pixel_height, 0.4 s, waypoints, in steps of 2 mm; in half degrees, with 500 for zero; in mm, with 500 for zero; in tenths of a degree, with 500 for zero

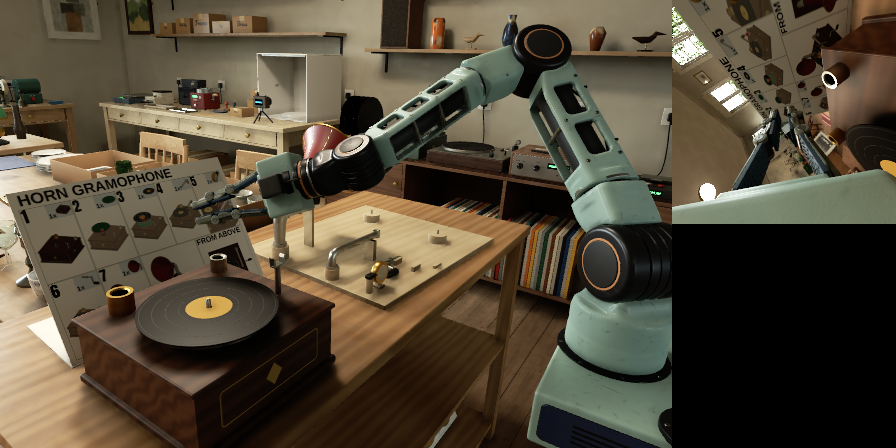R -217 260 795, -91 36 19, 27 90 -35, 14. Base. Camera 1291, 1 33 94, 100 -2 0

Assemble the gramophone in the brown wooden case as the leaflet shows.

R266205507485491486527 B500500500
